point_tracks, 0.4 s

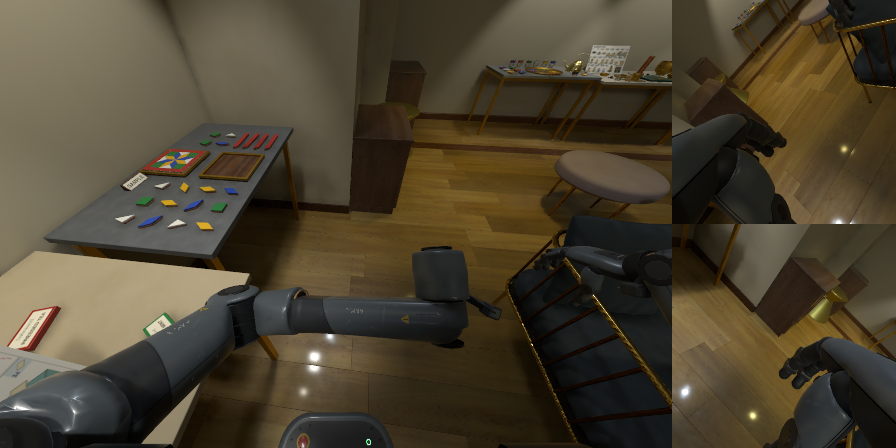R 519 135 524, 1 72 70, -9 -69 71, 78, tips 17 -1 124, 28 93 125, 6 93 125, -17 94 121. L 217 149 527, -1 71 71, -50 61 -61, 96, tips 17 13 122, 29 -105 124, 6 -107 125, -18 -107 121. Base. Head 0 45. Camera 1380, 0 -71 -71
0: (598.7, 248.0, 0.440)
1: (574.9, 300.4, 0.489)
2: (541.3, 263.5, 0.559)
3: (0.017, -0.001, 0.124)
4: (0.028, 0.093, 0.125)
5: (0.006, 0.093, 0.125)
6: (-0.017, 0.094, 0.121)
10: (445.6, 255.8, 0.442)
11: (421.0, 307.3, 0.491)
12: (433.1, 268.3, 0.562)
13: (0.017, 0.013, 0.122)
14: (0.029, -0.105, 0.124)
15: (0.006, -0.107, 0.125)
16: (-0.018, -0.107, 0.121)
base: (0.000, 0.000, 0.000)
head: (-0.001, 0.786)

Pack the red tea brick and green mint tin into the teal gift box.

0: (596.5, 247.1, 0.442)
1: (573.2, 299.4, 0.491)
2: (539.9, 262.8, 0.561)
4: (0.027, 0.094, 0.125)
5: (0.006, 0.094, 0.125)
6: (-0.016, 0.094, 0.121)
10: (444.5, 255.2, 0.444)
11: (420.3, 306.7, 0.493)
12: (432.0, 267.7, 0.565)
14: (0.029, -0.106, 0.123)
16: (-0.017, -0.106, 0.121)
base: (0.005, 0.000, 0.103)
